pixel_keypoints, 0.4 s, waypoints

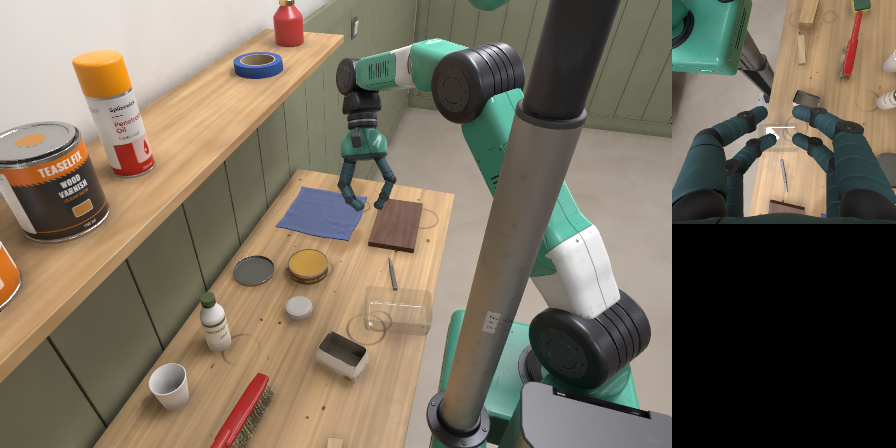R 65 -41 910, 7 99 8, -98 6 21, 26, tips 18 -25 146, 18 17 145, -18 17 145, -18 -17 145. Camera 911, -1 -78 -62

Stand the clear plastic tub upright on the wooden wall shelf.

R528430602534510591524510585t500505501i500502501m500502501r500497501
